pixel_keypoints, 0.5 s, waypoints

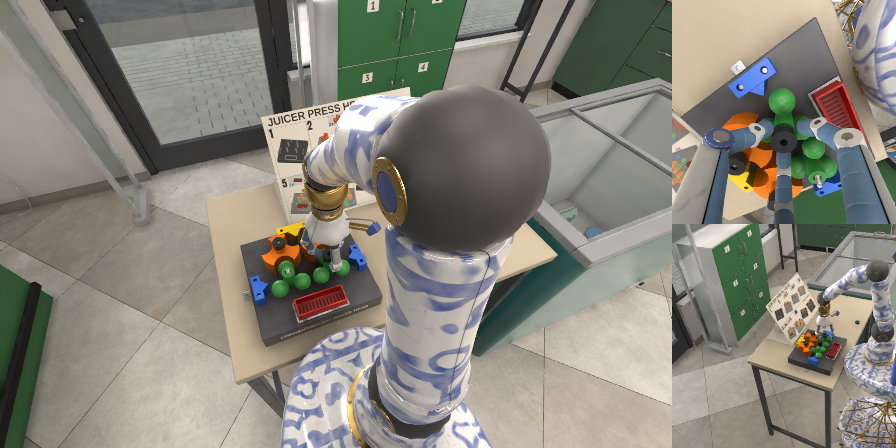R -15 69 689, 1 63 77, -66 58 -47, 31, tips 0 -22 146, 22 13 147, -20 11 146. Base. Head -21 51. Camera 693, 0 -63 -78

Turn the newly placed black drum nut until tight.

R491493501498539493488550509t500512495i484490493m516491492 E497498
